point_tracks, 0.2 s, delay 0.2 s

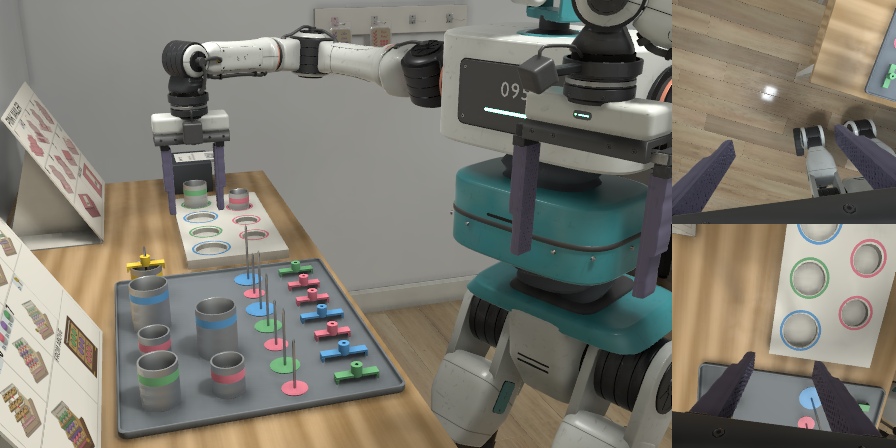R -253 -36 1337, 1 94 35, 96 -10 26, 74. L 244 37 742, 1 94 35, -65 -26 71, 128. Base. Camera 1351, -1 -94 -35
0: (190.6, 138.7, 1.295)
1: (169.1, 205.9, 1.325)
2: (221.5, 200.9, 1.350)
10: (591.7, 143.5, 0.700)
11: (517.1, 239.6, 0.795)
12: (648.2, 283.4, 0.689)
base: (0.000, 0.000, 0.000)

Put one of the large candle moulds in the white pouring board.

0: (170.8, 150.3, 1.199)
1: (147.8, 222.5, 1.228)
2: (204.7, 216.9, 1.253)
10: (591.9, 143.5, 0.700)
11: (517.1, 239.5, 0.795)
12: (648.3, 283.4, 0.689)
